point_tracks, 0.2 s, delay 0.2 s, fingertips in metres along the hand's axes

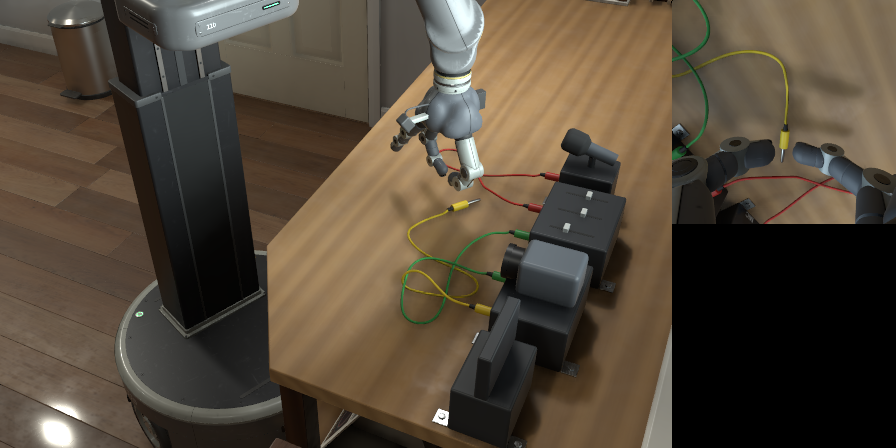R 195 -80 1357, 5 81 59, -45 -51 73, 17, tips 0 -21 158, 30 125 156, 0 19 160, -30 125 156. Base. Camera 856, -4 -79 -61
0: (449.5, 115.5, 1.286)
1: (452.9, 181.7, 1.343)
2: (441.1, 172.0, 1.370)
3 thumb: (0.000, -0.021, 0.158)
4 index: (0.030, 0.125, 0.156)
5 middle: (0.000, 0.019, 0.160)
6 ring: (-0.030, 0.125, 0.156)
base: (0.000, 0.000, 0.000)

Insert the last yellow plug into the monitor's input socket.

0: (460.2, 117.3, 1.300)
1: (463.4, 183.0, 1.356)
2: (451.7, 173.3, 1.384)
